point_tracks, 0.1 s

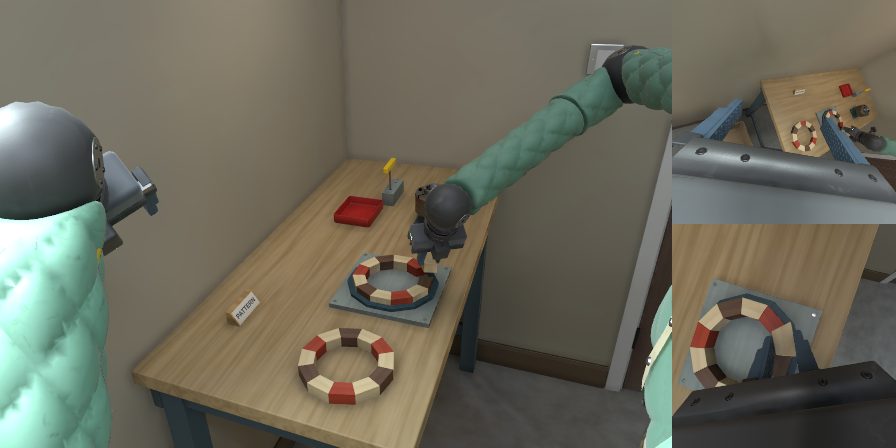R 209 77 1200, -3 53 85, 99 -11 10, 27. L -254 12 572, -21 26 94, 76 -57 32, 110. Base. Camera 1539, -5 -88 -47
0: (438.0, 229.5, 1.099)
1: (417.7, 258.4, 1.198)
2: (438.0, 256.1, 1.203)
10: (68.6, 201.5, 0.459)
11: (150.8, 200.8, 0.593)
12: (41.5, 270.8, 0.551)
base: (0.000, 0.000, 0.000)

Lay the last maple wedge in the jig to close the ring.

0: (437.9, 230.6, 1.100)
1: (423.6, 258.8, 1.201)
2: (432.4, 257.8, 1.203)
10: (68.5, 201.4, 0.459)
11: (150.8, 200.7, 0.593)
12: (41.5, 270.8, 0.551)
